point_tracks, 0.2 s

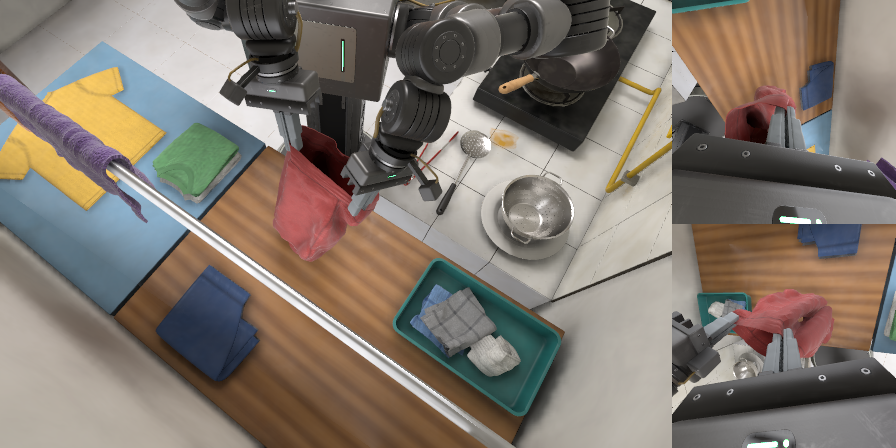R -71 -136 673, 12 69 71, -90 -23 37, 2. L 37 -29 700, -34 59 74, -80 23 -55, 2. Base. Camera 1751, -1 -38 -93
0: (276.7, 73.1, 0.588)
1: (298.1, 142.8, 0.669)
2: (286.8, 140.7, 0.677)
10: (386.2, 157.3, 0.611)
11: (351.5, 207.4, 0.694)
12: (361.3, 204.8, 0.706)
base: (0.000, 0.000, 0.000)

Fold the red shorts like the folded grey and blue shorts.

0: (275.8, 71.6, 0.587)
1: (296.6, 141.6, 0.668)
2: (286.3, 139.8, 0.675)
10: (386.5, 157.8, 0.612)
11: (352.7, 207.8, 0.695)
12: (361.5, 205.4, 0.706)
